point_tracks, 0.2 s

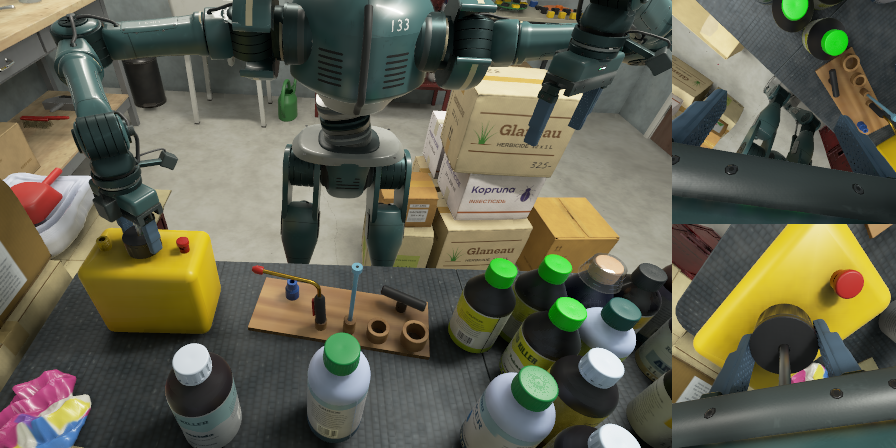R -353 26 715, -5 74 67, 85 38 -35, 58. L 361 -156 646, -5 75 66, -85 32 -43, 110. Base. Camera 731, 6 -74 -66
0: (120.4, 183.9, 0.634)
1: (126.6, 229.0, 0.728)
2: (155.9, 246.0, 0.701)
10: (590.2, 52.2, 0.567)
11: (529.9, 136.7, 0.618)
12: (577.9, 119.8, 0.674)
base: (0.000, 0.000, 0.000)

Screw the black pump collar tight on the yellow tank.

0: (120.9, 185.7, 0.637)
1: (136.7, 227.3, 0.738)
2: (145.7, 250.5, 0.696)
10: (590.1, 52.3, 0.567)
11: (529.8, 136.8, 0.618)
12: (577.8, 119.8, 0.674)
